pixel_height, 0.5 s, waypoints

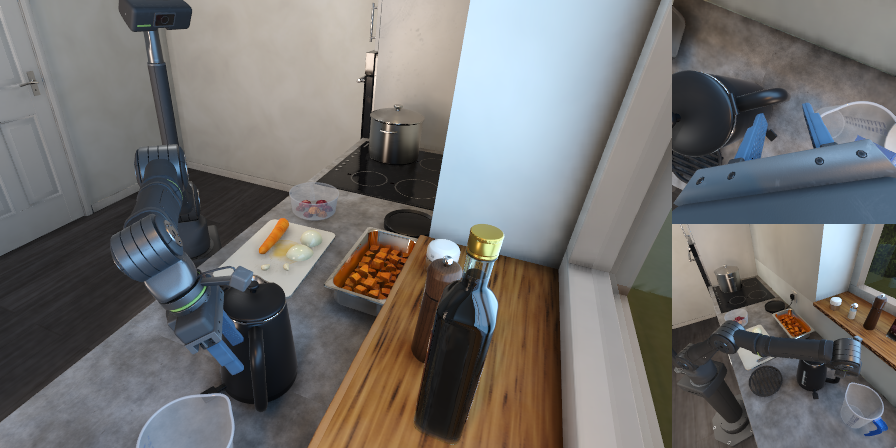R -144 515 467, 42 91 5, 20 -4 -98, 52. Camera 715, 2 51 86, 100 -3 0

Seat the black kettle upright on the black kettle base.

R261383118501500500500
